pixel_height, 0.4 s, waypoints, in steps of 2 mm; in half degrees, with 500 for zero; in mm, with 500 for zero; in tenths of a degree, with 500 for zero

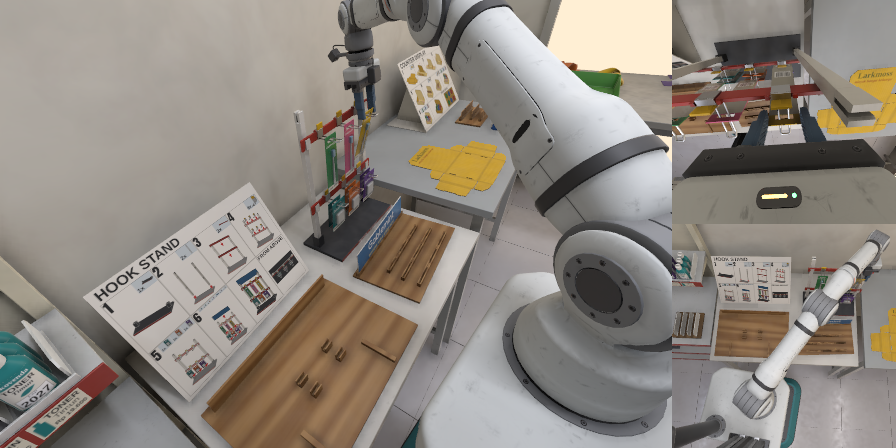R 58 334 871, 9 99 -6, 57 0 82, 45. Base. Camera 1415, -5 64 76, 100 8 0

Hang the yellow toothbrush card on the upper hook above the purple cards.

R365110540501500503498 B500500500
